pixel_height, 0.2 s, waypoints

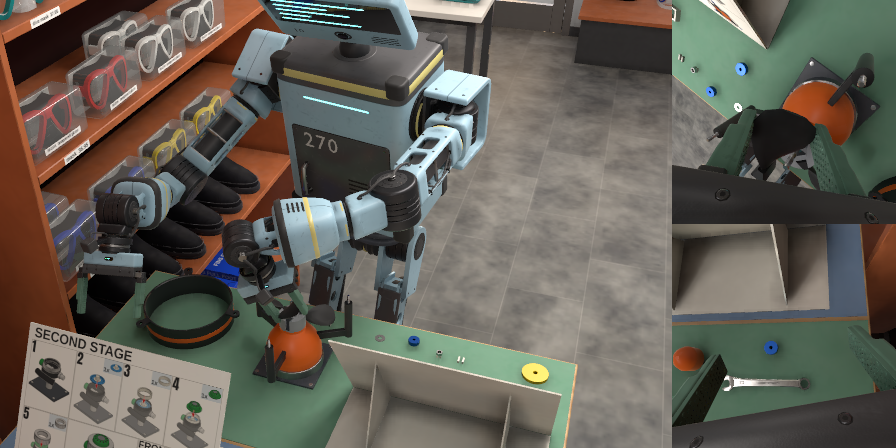R -480 1066 1278, -8 81 -58, -99 0 15, 110. L -104 1057 1258, 40 91 11, -91 40 6, 50. Base. Camera 1259, 0 56 83, 100 1 0

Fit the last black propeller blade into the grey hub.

R108309194499499499500 L279321174504509499490 B500500500
